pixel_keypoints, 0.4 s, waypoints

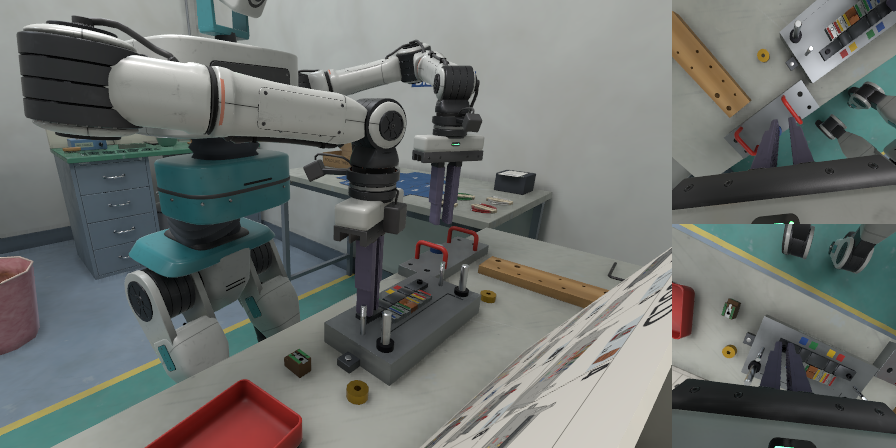R 47 118 537, -1 95 33, 49 -28 83, 9. L 217 -13 744, 0 95 32, -96 8 -26, 18. Base. Camera 344, 1 -95 -32

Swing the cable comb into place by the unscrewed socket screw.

R534506502523619520536617483 L609403500 B500500500
